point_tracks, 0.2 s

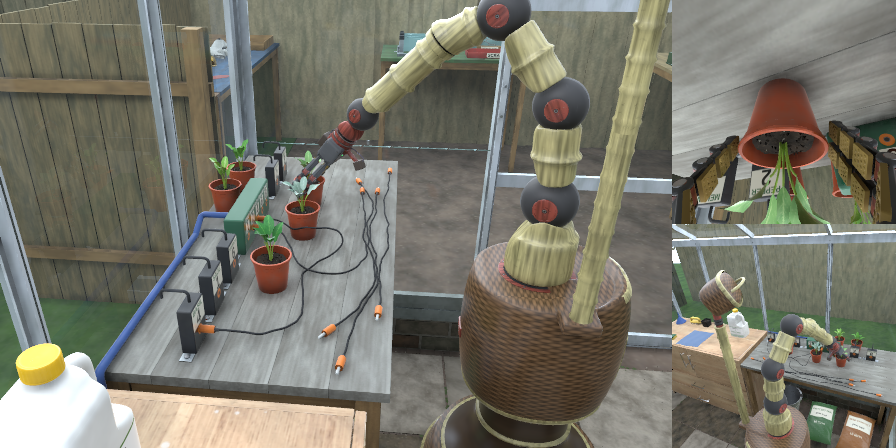R -81 -117 1607, -54 59 60, -44 41 -80, 102. Base. Camera 691, 0 -89 -45
0: (329.1, 154.1, 1.535)
1: (316.7, 174.8, 1.656)
2: (295.9, 189.8, 1.559)
base: (0.000, 0.000, 0.000)

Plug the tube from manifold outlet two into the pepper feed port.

0: (334.1, 148.3, 1.521)
1: (321.2, 169.6, 1.642)
2: (300.5, 184.4, 1.544)
